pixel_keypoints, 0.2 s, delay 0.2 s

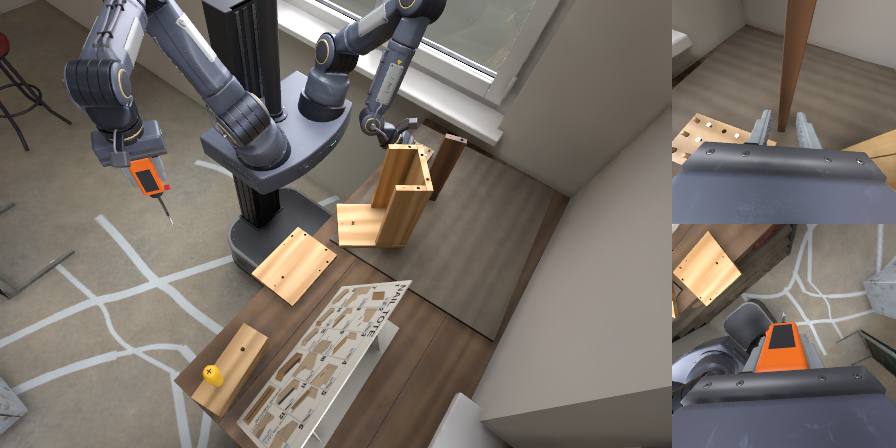R -385 -97 748, -10 53 84, -92 28 -28, 42. L 263 -171 1133, 73 55 41, -30 79 -54, 36. Base. Camera 970, 9 -53 -84

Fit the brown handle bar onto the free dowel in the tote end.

R290363499325423497298433501 L564389508587434508590415508 B500500500
